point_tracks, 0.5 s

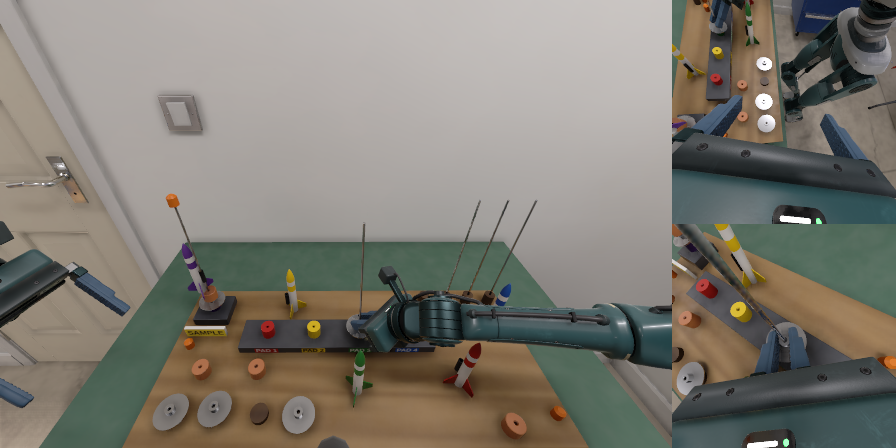R 53 207 576, -50 30 81, 70 -40 58, 15. L -324 152 338, 69 68 25, -26 55 -80, 110. Base. Head 0 35. Camera 576, 0 -82 -57
0: (399.0, 320.1, 0.478)
1: (354.3, 325.5, 0.566)
2: (365.0, 315.5, 0.586)
10: (-23.0, 284.3, 0.307)
11: (12.2, 400.6, 0.286)
12: (121.1, 303.7, 0.389)
base: (0.000, 0.000, 0.000)
head: (-0.008, 0.611)

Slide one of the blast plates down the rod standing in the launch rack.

0: (398.9, 320.4, 0.479)
1: (351.7, 328.2, 0.562)
2: (367.3, 313.5, 0.591)
10: (-22.6, 284.3, 0.308)
11: (12.5, 400.4, 0.286)
12: (121.3, 303.7, 0.390)
